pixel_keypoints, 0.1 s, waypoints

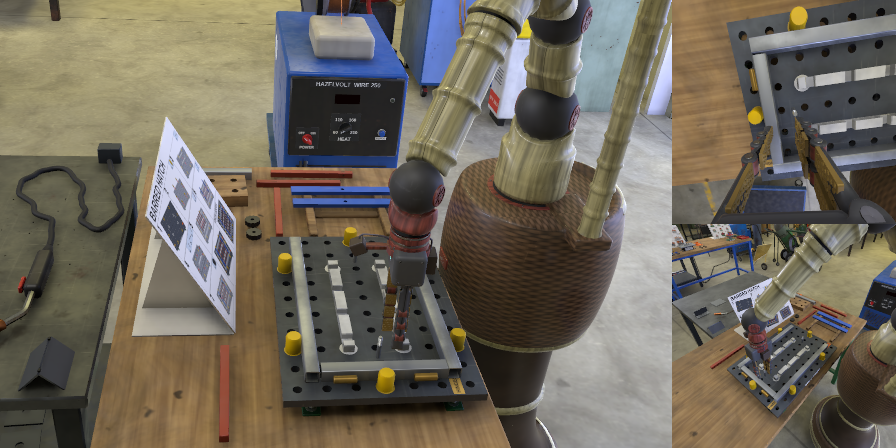R 104 180 1268, -7 85 52, -2 -52 85, 36. Base. Camera 933, 7 -85 -52

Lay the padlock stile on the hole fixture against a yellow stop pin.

R537518542528615541535589539 B500500500
